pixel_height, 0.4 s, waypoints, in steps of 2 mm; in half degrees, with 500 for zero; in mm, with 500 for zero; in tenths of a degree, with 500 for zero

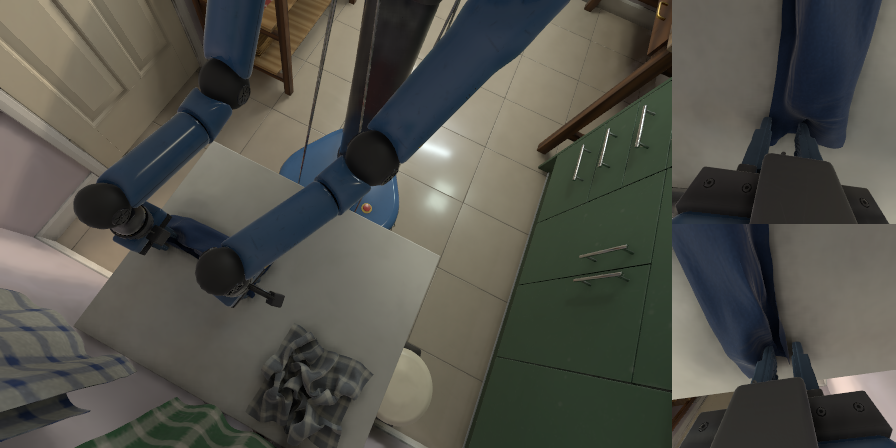R -339 720 177, 0 100 1, -45 0 -90, 23. L -142 721 73, 0 100 1, 60 0 80, 32. Base. Camera 1521, 8 95 30, 100 -8 0

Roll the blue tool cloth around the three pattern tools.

R165239397499500499500 L247285397500500501500 B501500500
